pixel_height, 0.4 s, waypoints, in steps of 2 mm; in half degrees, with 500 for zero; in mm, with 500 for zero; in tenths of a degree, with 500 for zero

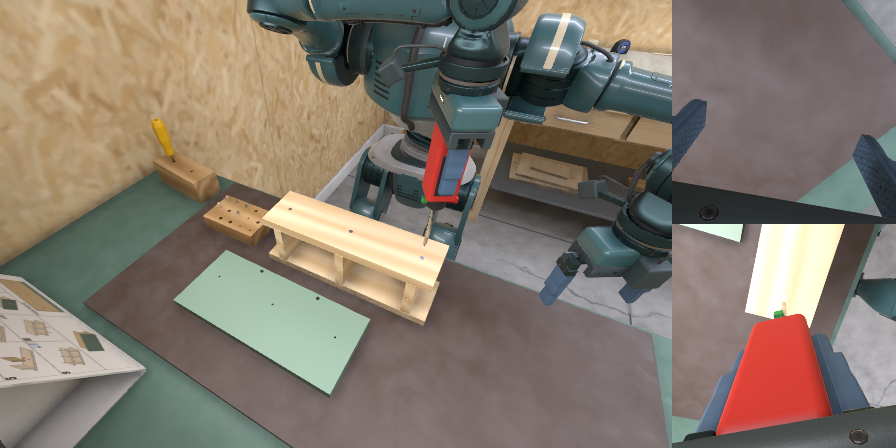R 142 264 367, 0 100 0, 1 0 100, 42. L 363 411 269, 0 100 0, 100 0 2, 110. Base. Camera 1429, -1 70 72, 100 2 0

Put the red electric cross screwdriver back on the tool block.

R442173583500500500490 L588293509500500500501 B500504479
